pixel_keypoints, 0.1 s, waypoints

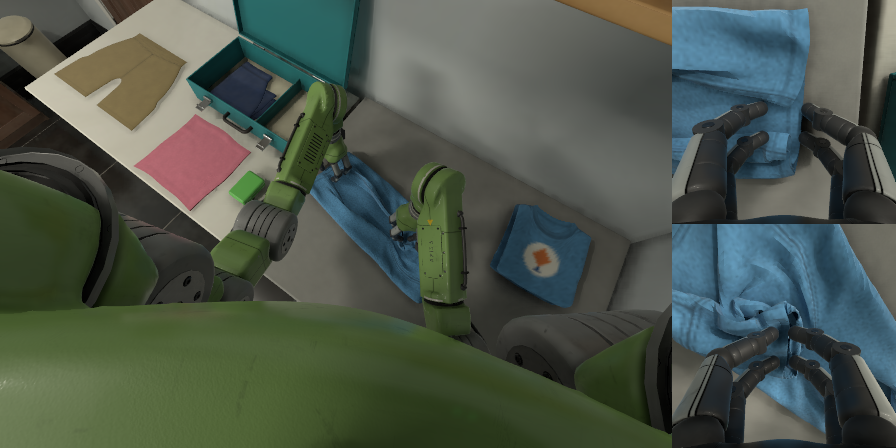R 188 21 737, 0 35 94, -100 -1 1, 9, tips 18 -13 146, 18 12 146, -18 13 146, -18 -13 146. L -11 -167 827, 4 38 92, -67 -68 31, 34, tips 18 25 147, 18 -25 147, -18 -25 147, -18 25 147. Base. Camera 1512, 0 -35 -94

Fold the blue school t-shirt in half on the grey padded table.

R580486507574511506561511506t500500500i500500500m500500500r500500500 L493379504490411502500425505t500500500i500500500m500499500r500501499 B500500501
